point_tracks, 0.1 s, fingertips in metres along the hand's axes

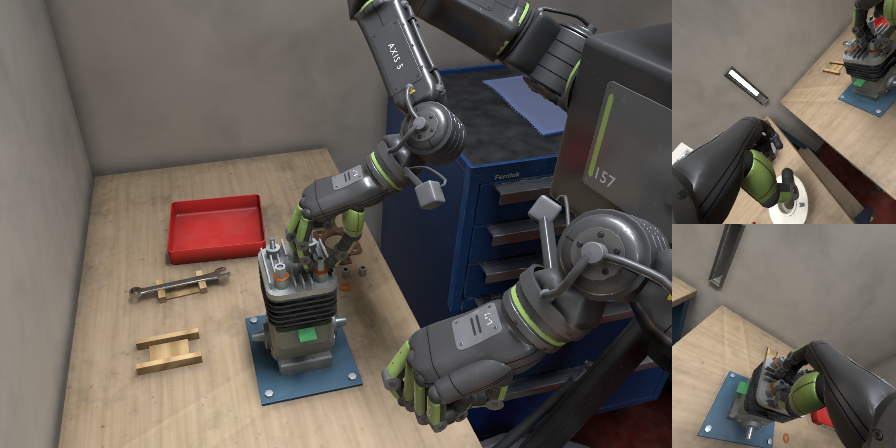R -21 46 808, -20 81 56, -98 -11 -18, 16, tips 15 32 124, 24 62 126, 6 62 125, -10 40 61, -22 41 55. L 102 175 573, 0 82 57, 100 1 -1, 18, tips 17 -23 106, 17 -70 108, 6 -44 74, -10 -40 66, -21 -39 60. Base. Camera 706, 0 -82 -57
0: (337.1, 181.3, 0.741)
1: (332.3, 258.7, 0.811)
2: (306.2, 255.9, 0.805)
3 thumb: (0.015, 0.032, 0.124)
4 index: (0.024, 0.062, 0.126)
5 middle: (0.006, 0.062, 0.125)
6 ring: (-0.010, 0.040, 0.061)
7 little: (-0.022, 0.041, 0.055)
10: (456.8, 314.5, 0.504)
11: (462.4, 407.6, 0.573)
12: (421.9, 407.1, 0.573)
13 thumb: (0.017, -0.023, 0.106)
14 index: (0.017, -0.070, 0.108)
15 middle: (0.006, -0.044, 0.074)
16 ring: (-0.010, -0.040, 0.066)
17 little: (-0.021, -0.039, 0.060)
base: (0.000, 0.000, 0.000)

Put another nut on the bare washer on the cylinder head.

0: (331.3, 176.6, 0.750)
1: (330.4, 254.1, 0.819)
2: (307.6, 259.1, 0.801)
3 thumb: (0.015, 0.033, 0.124)
4 index: (0.023, 0.063, 0.126)
5 middle: (0.006, 0.063, 0.125)
6 ring: (-0.010, 0.040, 0.064)
7 little: (-0.022, 0.041, 0.056)
10: (456.4, 314.2, 0.505)
11: (462.3, 407.2, 0.574)
12: (421.7, 406.8, 0.574)
15 middle: (0.007, -0.044, 0.074)
